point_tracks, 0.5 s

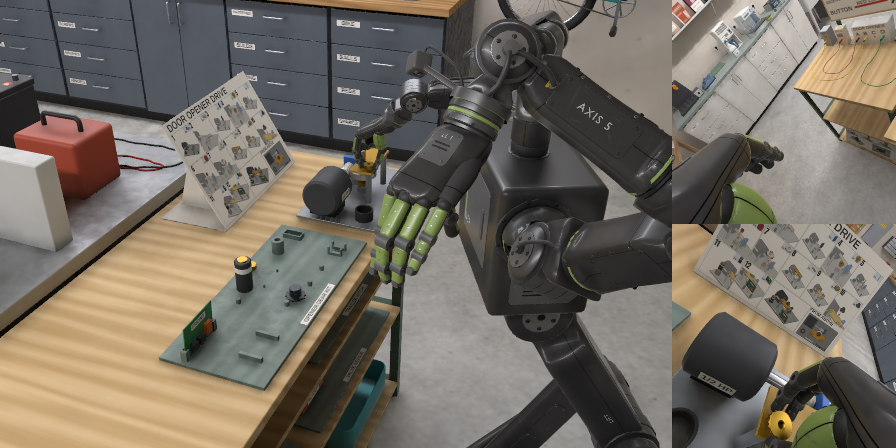R 86 -154 1854, -1 86 50, -88 -25 41, 20, tips 16 30 124, 24 65 125, 6 65 125, -10 42 56, -22 41 51. L 90 25 800, 1 86 50, 74 -35 58, 96, tips 15 12 123, 21 -106 124, 4 -106 125, -13 -107 122, -28 -104 102. Base. Camera 939, -1 -86 -51
0: (369.9, 118.8, 1.794)
1: (375.5, 164.3, 1.846)
2: (361.6, 161.0, 1.862)
3: (0.016, 0.030, 0.124)
4: (0.024, 0.065, 0.125)
5: (0.006, 0.065, 0.125)
6: (-0.010, 0.042, 0.056)
7: (-0.022, 0.041, 0.051)
10: (421.9, 146.0, 0.739)
11: (450.5, 227.3, 0.833)
12: (379.7, 265.8, 0.766)
13: (0.015, 0.012, 0.123)
14: (0.021, -0.106, 0.124)
15: (0.004, -0.106, 0.125)
16: (-0.013, -0.107, 0.122)
17: (-0.028, -0.104, 0.102)
base: (0.000, 0.000, 0.000)

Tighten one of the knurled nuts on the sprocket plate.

0: (369.4, 118.9, 1.793)
1: (368.9, 164.9, 1.843)
2: (366.9, 160.9, 1.864)
3: (0.017, 0.049, 0.118)
4: (0.023, 0.056, 0.122)
5: (0.006, 0.055, 0.121)
6: (-0.011, 0.043, 0.056)
7: (-0.022, 0.042, 0.050)
10: (422.0, 146.3, 0.739)
11: (450.6, 227.4, 0.833)
12: (379.9, 266.0, 0.766)
